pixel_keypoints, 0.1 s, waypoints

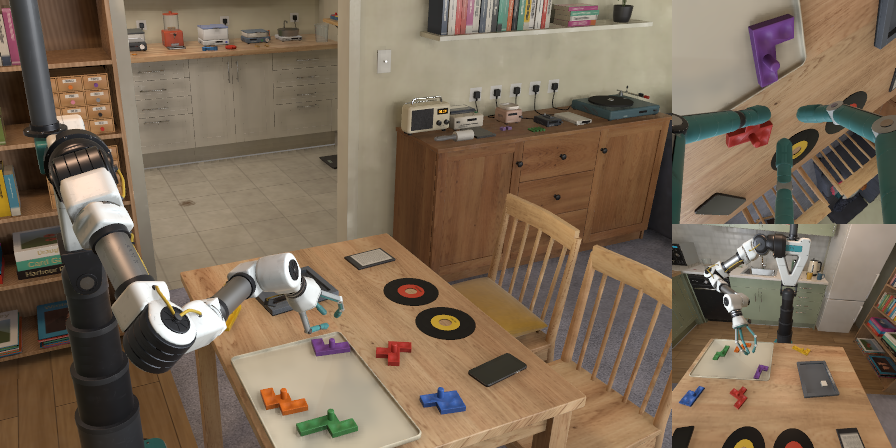R -20 236 1694, 36 45 82, 33 -88 34, 28, tips 0 -21 199, 17 10 200, -17 10 200. Base. Camera 1802, 0 -91 -41

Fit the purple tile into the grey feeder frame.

R481618513491662508498642508t500500500i499499499m500500500 B500500500
